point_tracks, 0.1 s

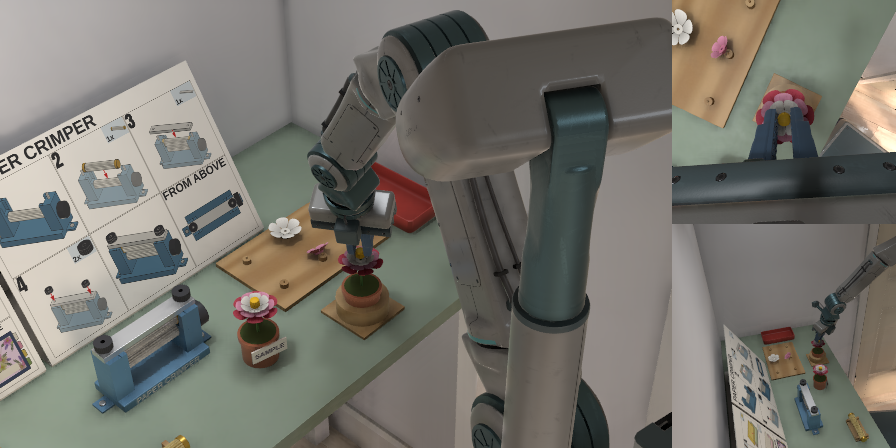R 34 31 1605, 12 52 85, 97 12 -21, 13. Camera 1158, -4 -78 -62
0: (350.0, 199.4, 1.503)
1: (347.7, 243.1, 1.608)
2: (369.9, 245.9, 1.601)

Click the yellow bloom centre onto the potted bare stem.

0: (350.1, 202.4, 1.506)
1: (349.2, 246.0, 1.611)
2: (368.5, 248.5, 1.605)
